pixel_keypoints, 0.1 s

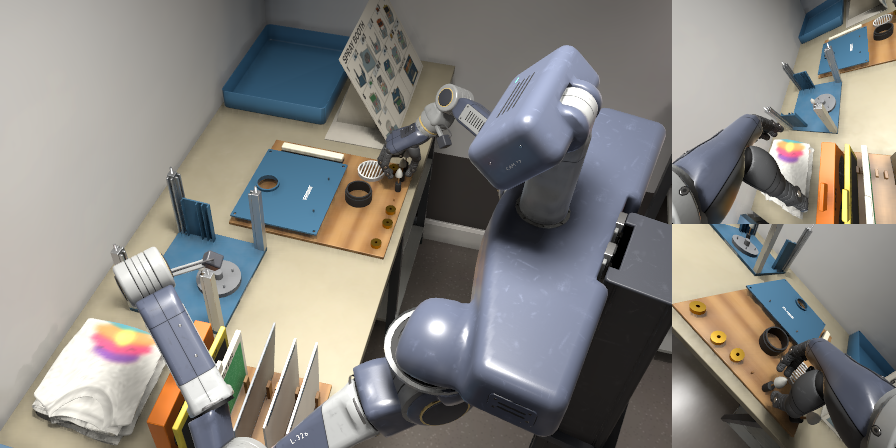R 157 -128 1767, 0 70 72, -100 -2 2, 29, tips 15 25 124, 24 69 125, 7 69 125, -10 40 66, -22 39 60. L -294 138 1219, 0 70 72, 37 67 -65, 96, tips 15 12 123, 21 -106 124, 4 -106 125, -13 -107 122, -28 -104 102. Base. Camera 2055, 0 -69 -72

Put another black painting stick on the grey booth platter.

R565366501t500500500l500500500 L315549500 B500500500
